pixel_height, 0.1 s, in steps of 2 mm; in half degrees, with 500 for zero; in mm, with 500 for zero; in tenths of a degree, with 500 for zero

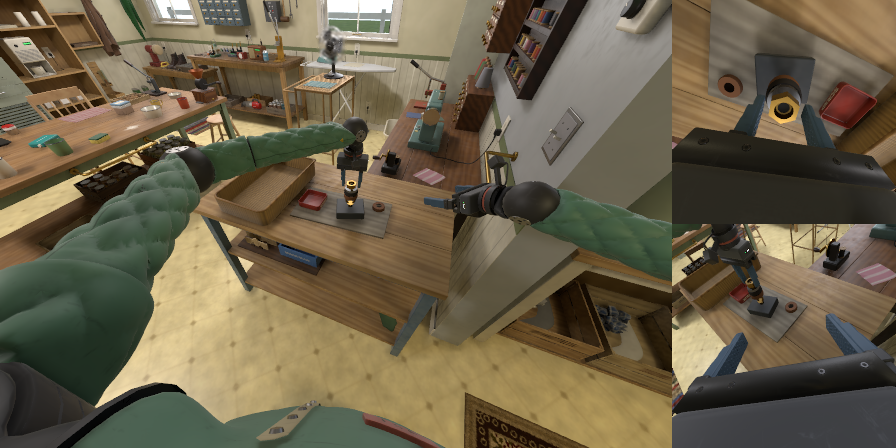R 308 398 507, -39 50 77, 89 0 45, 110. L 60 522 742, 0 100 0, -98 0 19, 52. Base. Camera 1486, 0 71 70, 100 0 0

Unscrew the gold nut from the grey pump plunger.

R444194544 L350182482500500500460 B500500500
